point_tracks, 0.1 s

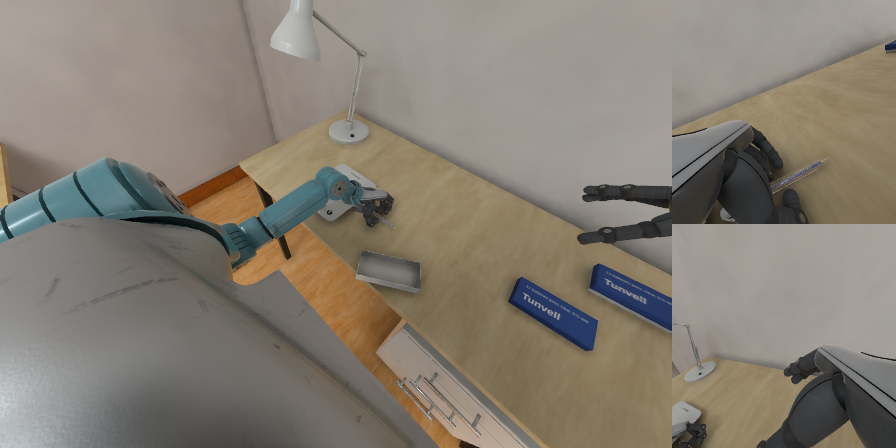R 400 -16 350, -63 -2 78, 61 -63 48, 96, tips 15 -12 123, 21 106 124, 4 106 125. L 140 -14 687, 33 73 60, -72 60 -34, 18, tips 17 -24 106, 17 -70 107, 6 -43 74. Camera 547, 0 -59 -81
0: (750.0, 210.4, 0.257)
1: (588.5, 236.9, 0.322)
2: (593.3, 191.8, 0.378)
3: (0.015, -0.012, 0.123)
4: (0.021, 0.106, 0.124)
5: (0.004, 0.106, 0.125)
10: (371.5, 185.7, 0.616)
11: (376.5, 222.0, 0.681)
12: (384.6, 214.7, 0.693)
13: (0.017, -0.024, 0.106)
14: (0.017, -0.070, 0.107)
15: (0.006, -0.043, 0.074)

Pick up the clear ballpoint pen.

0: (749.9, 210.4, 0.257)
1: (588.5, 236.9, 0.322)
2: (593.3, 191.8, 0.378)
10: (371.3, 187.0, 0.620)
11: (376.3, 223.0, 0.685)
12: (384.3, 215.7, 0.697)
14: (0.017, -0.070, 0.108)
15: (0.006, -0.043, 0.075)
